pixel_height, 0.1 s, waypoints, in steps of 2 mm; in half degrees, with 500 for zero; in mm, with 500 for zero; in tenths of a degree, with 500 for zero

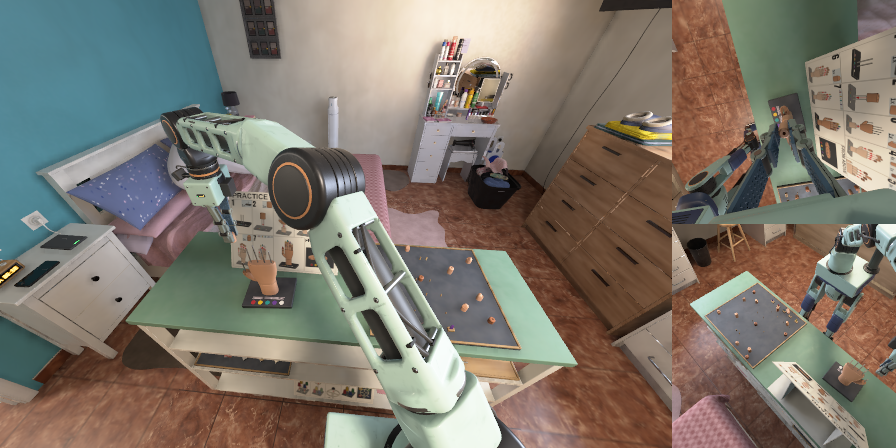R -294 428 469, 0 100 0, 2 0 100, 17. Base. Camera 1543, 0 65 76, 100 0 0

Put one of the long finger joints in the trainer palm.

R231239544500500500494 B500500500
